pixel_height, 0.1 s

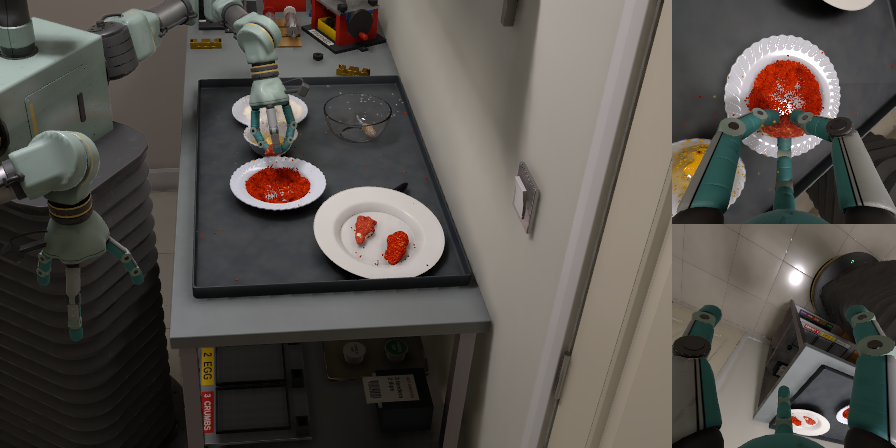R -347 879 1016, 0 100 0, -6 0 100, 142, tips 0 -82 147, 71 41 147, -71 41 147. L -96 1006 1672, 18 89 -41, 5 -42 -90, 18, tips 0 17 147, 13 -7 147, -17 -9 147. Base. Camera 1108, 2 59 81, 100 -3 0

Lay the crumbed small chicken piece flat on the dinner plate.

R085293229500500500500t500499500 L276165072499500500485t500496498i494503497m506503498 B500500500
